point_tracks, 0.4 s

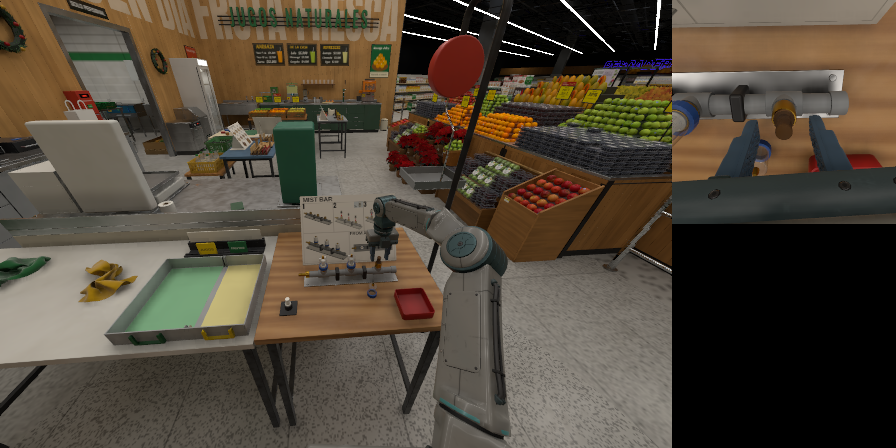R 170 130 890, 0 85 52, 99 -8 13, 46. Camera 691, 0 -85 -53
0: (381.7, 230.6, 0.827)
1: (370.2, 256.9, 0.886)
2: (386.4, 255.3, 0.894)

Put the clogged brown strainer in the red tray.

0: (381.4, 232.6, 0.832)
1: (370.0, 258.6, 0.891)
2: (386.0, 257.0, 0.899)
